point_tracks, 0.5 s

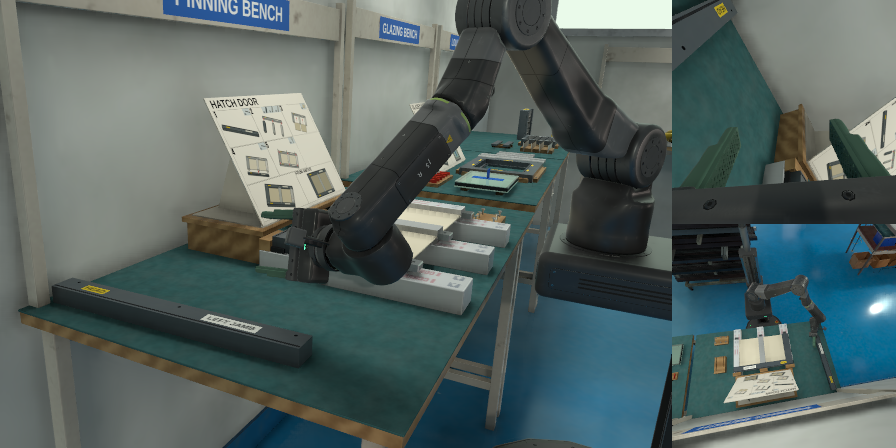R -112 30 907, -77 -3 64, 10 -99 6, 79. Base. Camera 1202, 4 -96 -28
0: (321.8, 245.8, 0.831)
1: (263.4, 271.5, 0.904)
2: (269.6, 211.7, 0.911)
base: (0.000, 0.000, 0.000)

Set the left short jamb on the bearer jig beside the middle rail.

0: (293.5, 247.5, 0.821)
1: (235.8, 285.7, 0.880)
2: (250.7, 230.1, 0.921)
